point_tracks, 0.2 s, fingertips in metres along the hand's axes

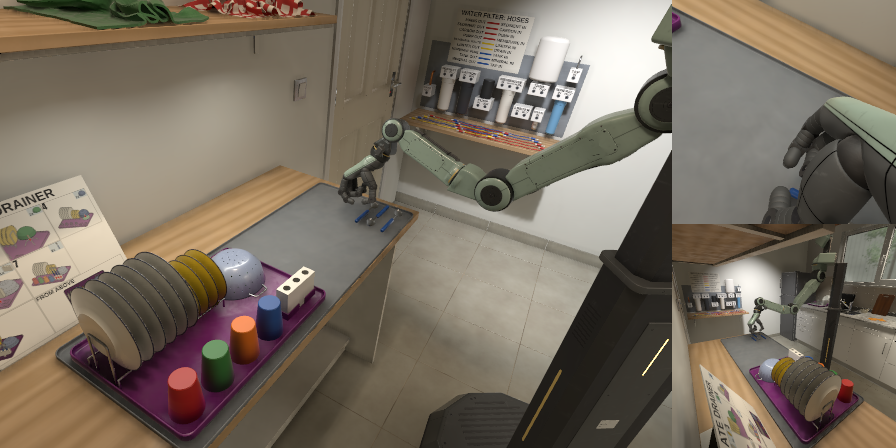R 71 -61 1336, 3 98 19, -87 -6 48, 14, tips 22 32 129, 23 77 130, 8 52 89, -13 49 79. Base. Camera 726, 9 -85 -52
0: (356.3, 166.5, 1.314)
1: (361.8, 204.2, 1.328)
2: (352.4, 203.8, 1.345)
3 thumb: (0.022, 0.032, 0.129)
4 index: (0.023, 0.077, 0.130)
5 middle: (0.008, 0.052, 0.089)
6 ring: (-0.013, 0.049, 0.079)
base: (0.000, 0.000, 0.000)

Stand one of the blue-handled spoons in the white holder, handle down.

0: (365.3, 161.2, 1.368)
1: (368.1, 197.7, 1.380)
2: (359.5, 197.0, 1.396)
3 thumb: (0.022, 0.033, 0.129)
5 middle: (0.007, 0.053, 0.090)
6 ring: (-0.014, 0.049, 0.079)
